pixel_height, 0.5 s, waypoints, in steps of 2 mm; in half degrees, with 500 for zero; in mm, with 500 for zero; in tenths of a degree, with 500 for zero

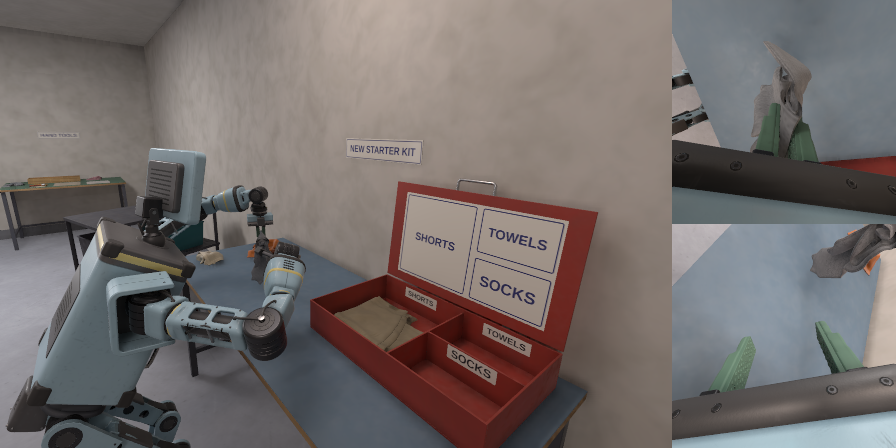R -222 509 1151, -33 66 68, 13 -68 72, 69. L -338 474 1474, 1 100 0, 95 -1 31, 10. Base. Camera 1561, 0 26 97, 100 -1 0

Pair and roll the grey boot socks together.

R266259537516528563500 L260239543500501500495 B500500500
